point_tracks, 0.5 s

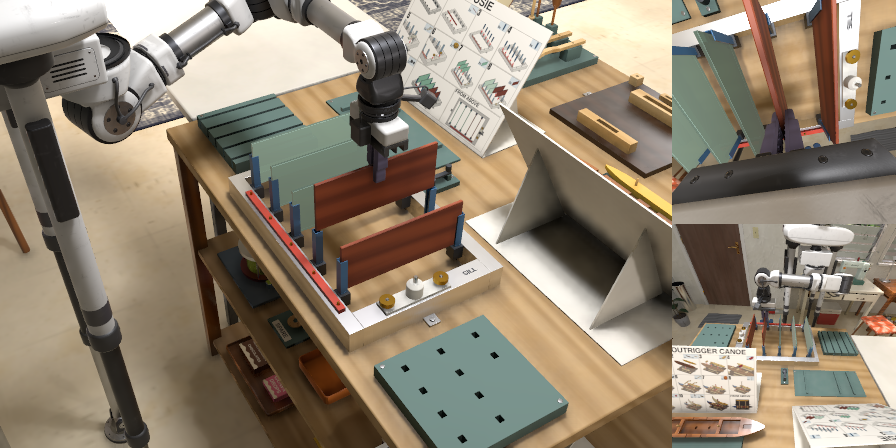R 71 -89 1317, 1 76 65, 50 56 -66, 5. Base. Camera 992, 0 -76 -65
0: (377.9, 112.2, 1.240)
1: (371.9, 167.9, 1.326)
2: (379.7, 175.4, 1.309)
base: (0.000, 0.000, 0.000)

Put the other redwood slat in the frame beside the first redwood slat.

0: (377.3, 132.1, 1.265)
1: (372.2, 186.3, 1.349)
2: (378.3, 192.3, 1.336)
